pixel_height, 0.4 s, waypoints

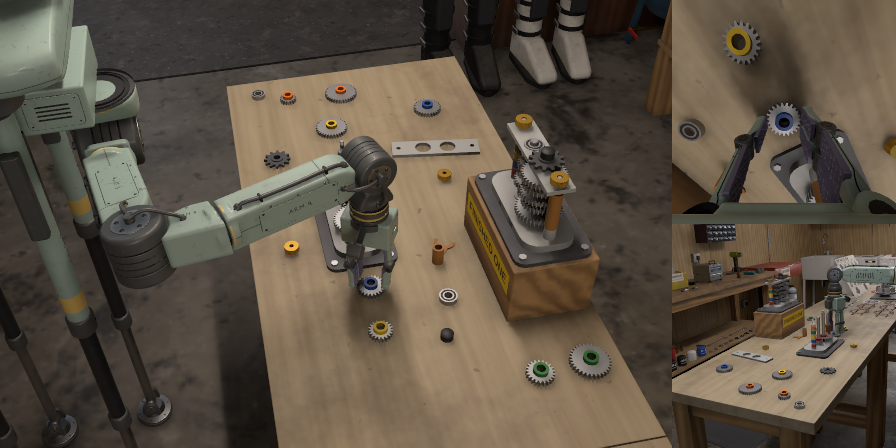R 18 1018 976, 0 100 0, -94 0 34, 42. Base. Camera 1054, -3 68 74, 100 4 0

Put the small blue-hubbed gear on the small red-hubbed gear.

R370277029499500500500 B500500500
